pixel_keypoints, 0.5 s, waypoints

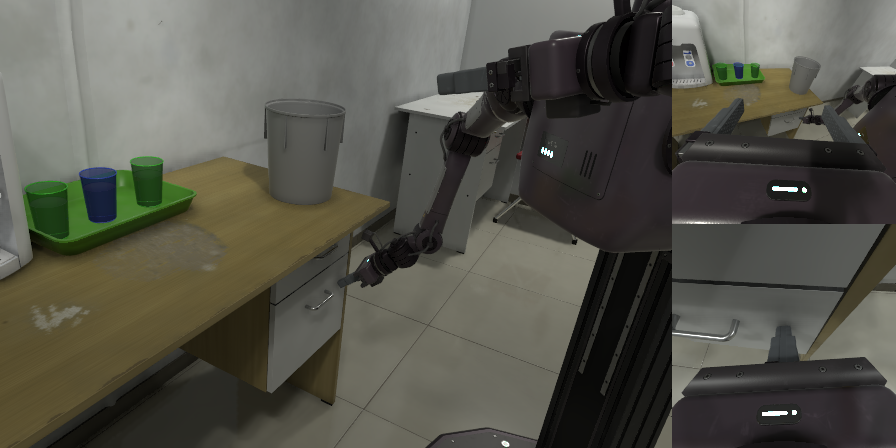R 19 167 1453, -77 44 47, 33 -35 87, 0. L 165 -157 542, -50 -15 86, 86 -26 45, 110. Camera 1231, 8 -91 -40

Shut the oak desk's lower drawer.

R538562501504589501506584501 L753257505691268504603291504
